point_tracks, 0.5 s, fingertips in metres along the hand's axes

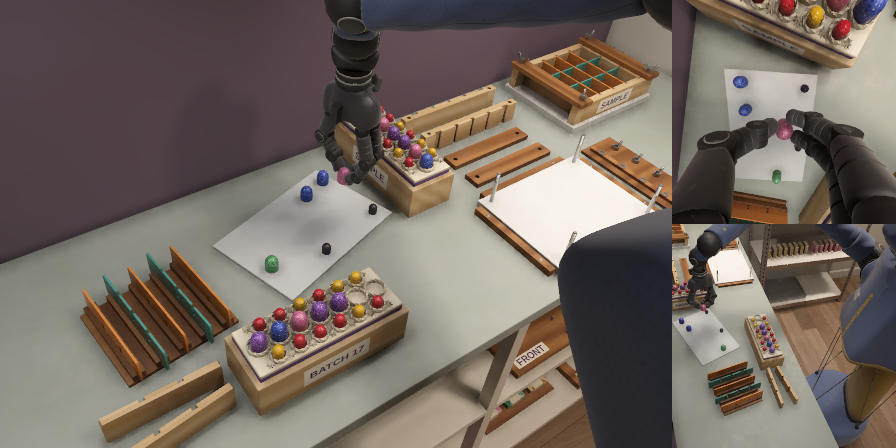R 20 -106 1175, -5 72 70, 78 46 -42, 12, tips 0 -18 176, 15 12 177, -15 20 178. Camera 866, 4 -72 -69
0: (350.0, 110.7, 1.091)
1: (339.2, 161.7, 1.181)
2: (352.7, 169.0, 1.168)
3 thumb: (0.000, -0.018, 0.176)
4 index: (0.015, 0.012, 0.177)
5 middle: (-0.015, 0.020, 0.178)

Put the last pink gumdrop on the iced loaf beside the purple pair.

0: (359.2, 141.3, 0.964)
1: (349.4, 197.8, 1.051)
2: (359.0, 203.2, 1.043)
3 thumb: (0.000, -0.015, 0.175)
5 middle: (-0.015, 0.014, 0.176)
